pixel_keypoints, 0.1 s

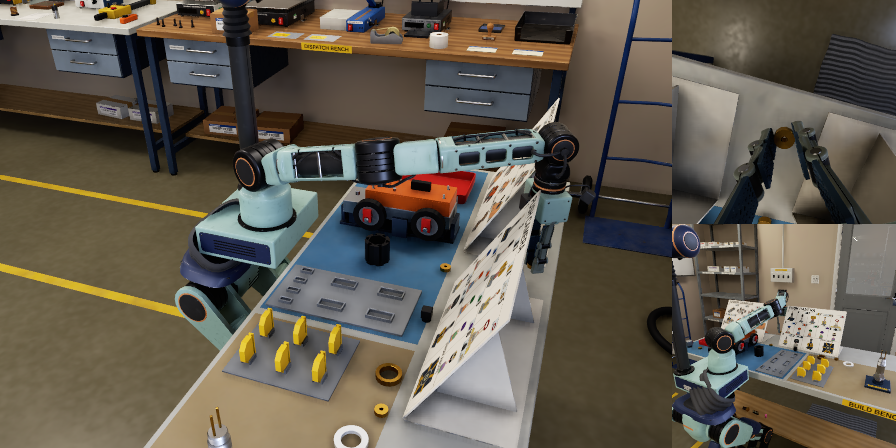R 437 79 1371, 1 85 53, 16 52 -84, 24. Base. Camera 848, -3 -86 -51

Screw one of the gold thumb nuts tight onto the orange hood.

R709466492698534485702542500
